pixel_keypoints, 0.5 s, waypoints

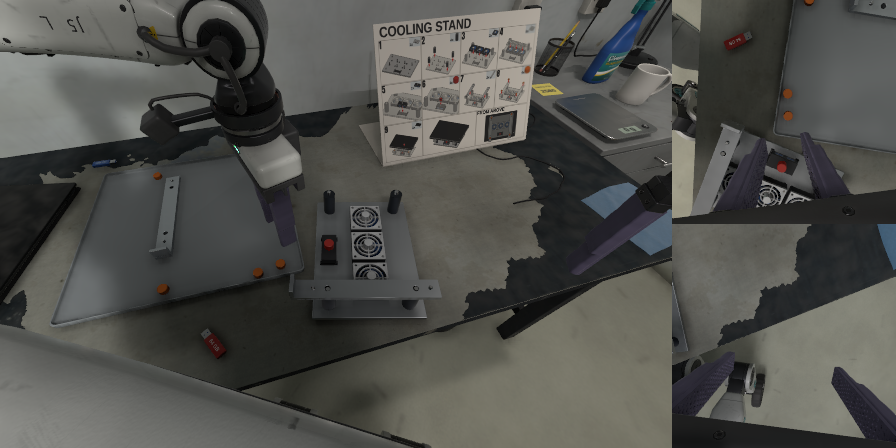R 366 60 337, 0 62 78, 97 20 -15, 128. L -87 2 435, 1 63 78, -53 -66 53, 44. Base. Head 15 52. Camera 469, 0 -62 -78

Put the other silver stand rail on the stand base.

R891474500735553500867595500 L348368595363453555393469599 B500500500 E500500
